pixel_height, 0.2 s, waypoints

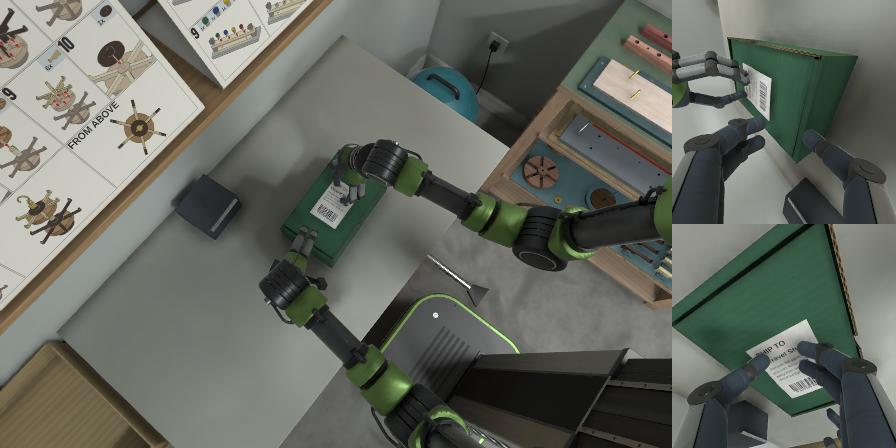R 10 1066 405, -21 96 -16, 51 -3 -86, 30, tips 0 -24 145, 12 23 147, -12 23 147. L -81 1049 266, 21 63 75, -37 76 -53, 40, tips 0 29 146, 12 -28 147, -12 -28 147. Base. Camera 1159, -1 96 28, 100 1 0

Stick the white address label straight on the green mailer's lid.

R342189088500500500499t500501500i500499501m500500500 L299251072486522486499t500500500i500500500m500500500 B500500500
